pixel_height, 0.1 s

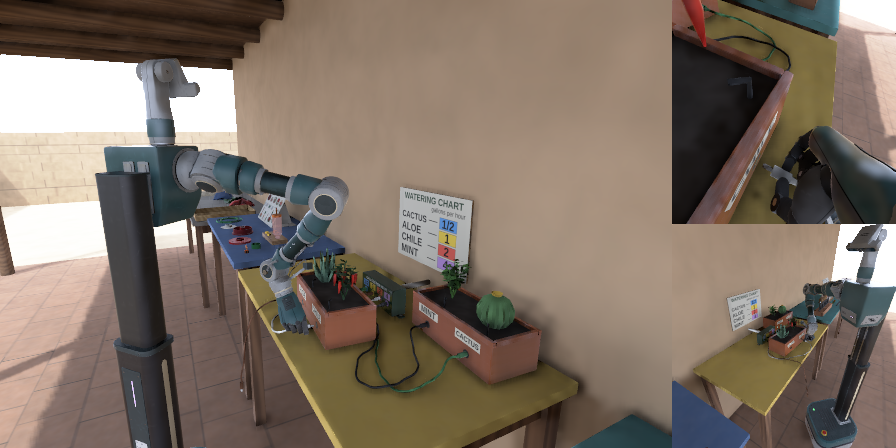R -106 597 1062, 22 92 33, 33 25 -91, 1, tips 18 34 106, 19 56 108, 7 44 63, -10 42 56, -22 42 51. Base. Camera 626, 0 23 97, 100 1 0

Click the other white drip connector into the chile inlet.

R305329028500500500499t502515492i504484490m500500500r500500500l501499501 B500500500
